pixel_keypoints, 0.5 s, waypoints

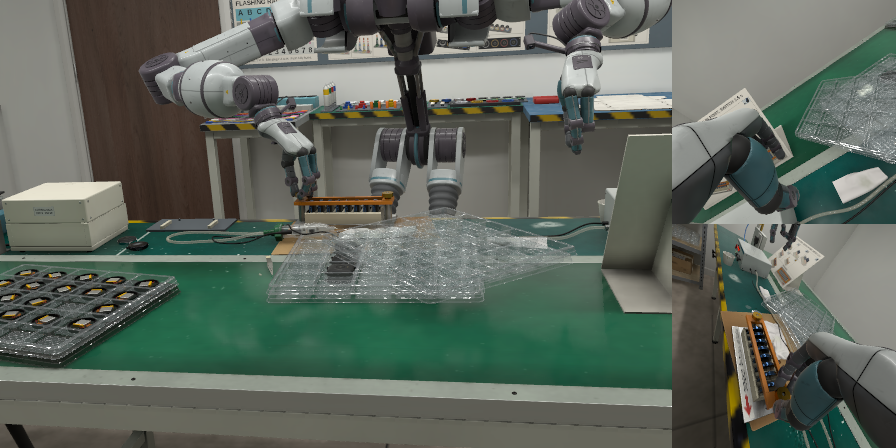R -83 -79 1601, 7 96 28, 63 18 -76, 18, tips 21 38 152, 34 76 155, 9 77 154. L 453 -158 1318, 5 96 26, 18 -27 95, 30, tips 22 -23 153, 22 -92 155, 9 -54 92. Base. Camera 441, -6 -96 -27

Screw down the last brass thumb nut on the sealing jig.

R459370501461445503466451495t500499500i500501500m500501500 L738279500733372502737379498t500500500i500500500m500500500 B500500500
